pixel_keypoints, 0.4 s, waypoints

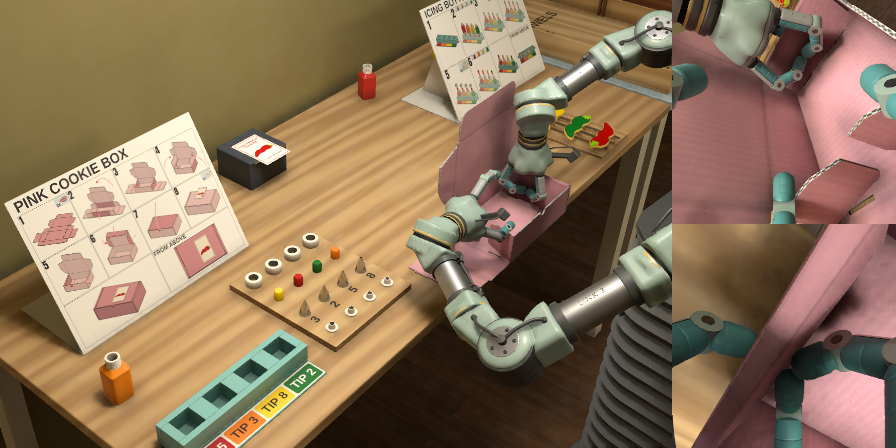R 429 -67 1970, 9 72 69, -63 58 -52, 18, tips 0 -27 131, 9 9 125, -9 9 124. L 311 -42 1792, 58 -31 76, 64 75 -18, 105, tips 0 61 147, 52 -30 147, -52 -30 147. Base. Camera 1123, 1 -81 -59

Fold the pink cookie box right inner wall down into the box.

R696390509693452504687459507t500513495i494493498m505493499 L621506507673518504625440508t500508499i500499500m472503493 B500500500
